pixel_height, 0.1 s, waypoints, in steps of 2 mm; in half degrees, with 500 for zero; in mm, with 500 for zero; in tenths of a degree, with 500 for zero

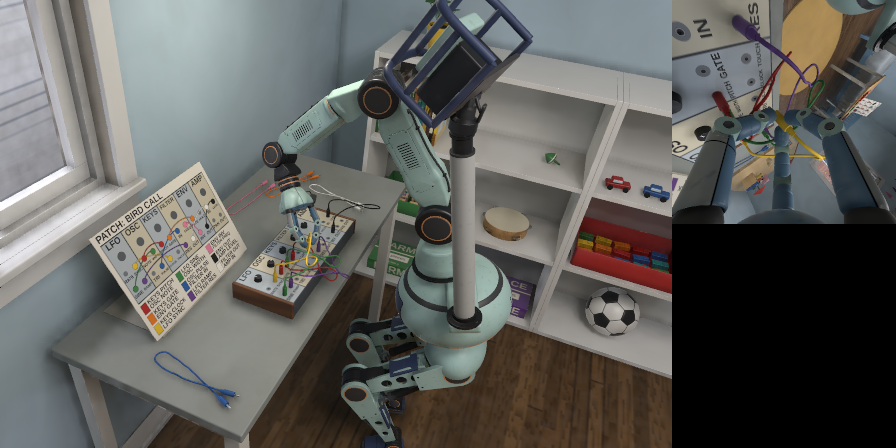R -15 908 1187, 36 71 -60, 38 -70 -60, 12, tips 0 -19 148, 11 3 146, -12 3 147. Base. Camera 1787, 4 58 81, 100 -7 0

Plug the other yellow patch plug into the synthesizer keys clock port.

R308248425500501499488t500502499i484496491m516496492 B500500500
